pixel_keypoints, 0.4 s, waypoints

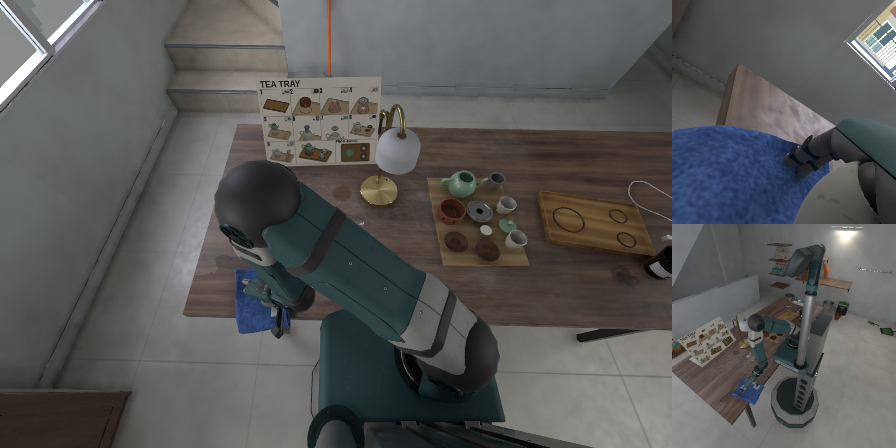R -209 214 825, -9 46 88, -89 -44 14, 96, tips 17 -5 123, 21 106 124, 4 107 125. Base. Head 0 60. Camera 848, 0 -50 -87

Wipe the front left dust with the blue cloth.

R414593504437623505403595503t497498500i500500500m500500500 B500500500
